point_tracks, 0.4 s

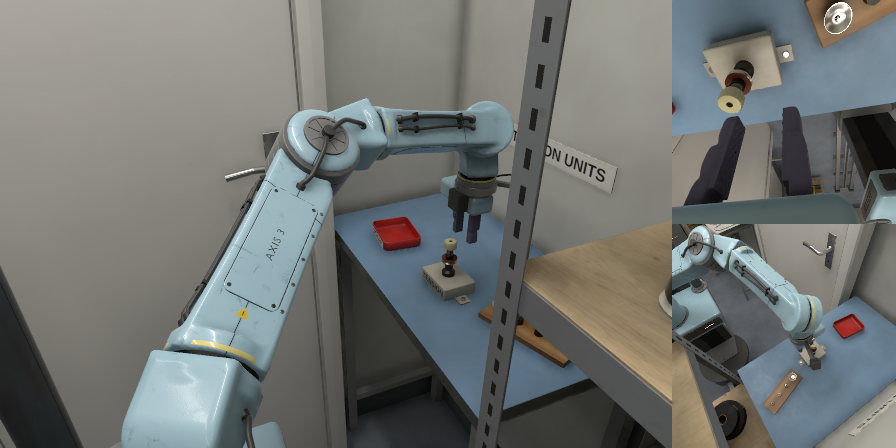R 241 20 887, 4 87 49, 35 45 -82, 34. Camera 609, -5 -87 -49
0: (475.9, 172.4, 0.829)
1: (460.8, 227.1, 0.909)
2: (477.9, 240.9, 0.865)

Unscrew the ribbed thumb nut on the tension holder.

0: (464.0, 166.9, 0.857)
1: (450.8, 220.1, 0.938)
2: (466.3, 233.4, 0.894)
